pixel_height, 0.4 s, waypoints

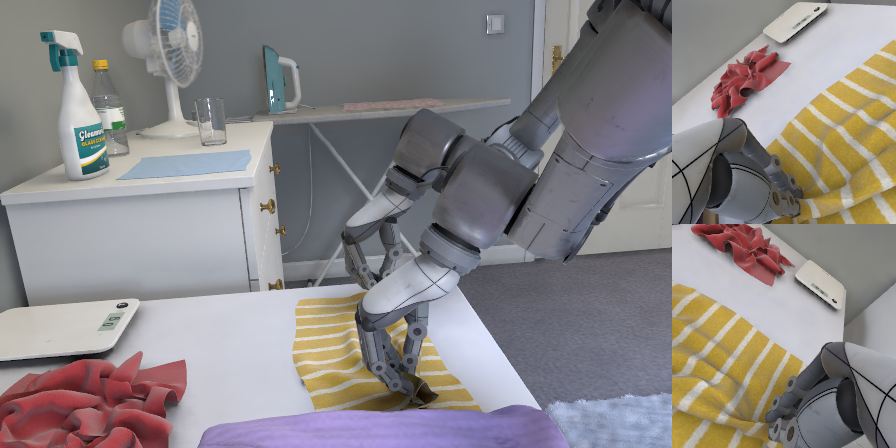R 44 351 818, 10 99 0, -99 10 -4, 0, tips 18 45 133, 26 56 136, 9 57 136, -11 52 132. L 55 358 578, 10 100 1, 99 -10 5, 0, tips 18 -46 135, 26 -55 136, 2 -52 135, -12 -51 131. Base. Camera 581, -2 29 96, 100 6 0

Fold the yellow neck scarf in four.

R370272250500499503500t505537479i492474487m496486493r500501500 L394355245500500501500t506456475i492526487m503510494r500498500
